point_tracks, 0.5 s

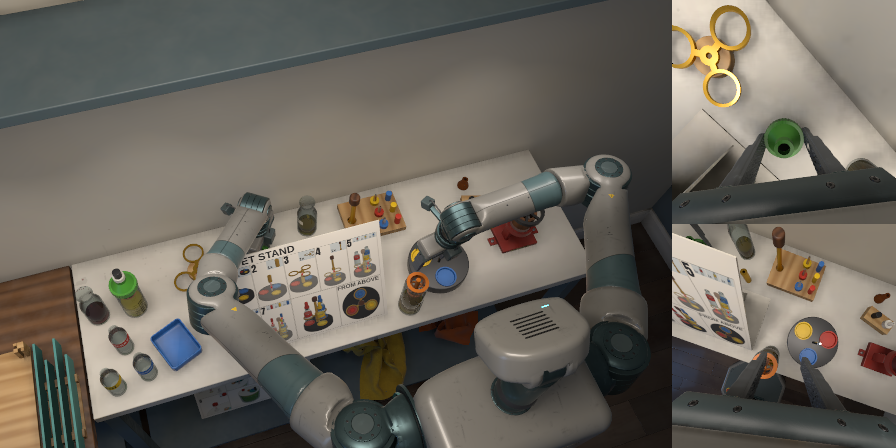R 231 87 1654, -13 36 92, 87 -41 28, 62. L -210 90 1847, -4 49 87, 30 -83 48, 66. Base. Camera 1678, 4 -49 -87
0: (441.3, 242.1, 1.543)
1: (414.2, 265.1, 1.643)
2: (441.5, 251.2, 1.666)
10: (256.8, 234.8, 1.743)
11: (264.8, 242.3, 1.868)
12: (253.9, 268.6, 1.827)
base: (0.000, 0.000, 0.000)

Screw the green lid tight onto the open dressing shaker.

0: (471.5, 242.6, 1.576)
1: (429.0, 267.6, 1.654)
2: (452.7, 231.6, 1.707)
10: (256.5, 229.5, 1.718)
11: (264.0, 239.1, 1.841)
12: (254.2, 262.5, 1.804)
